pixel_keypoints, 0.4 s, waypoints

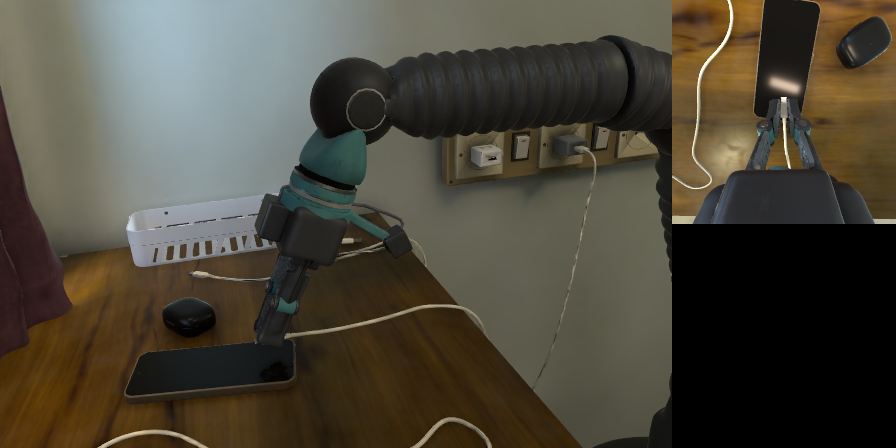R -64 101 588, -35 90 25, -26 -34 90, 9. Camera 1100, -6 -93 -37

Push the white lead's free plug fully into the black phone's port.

R511484507474657504468643489
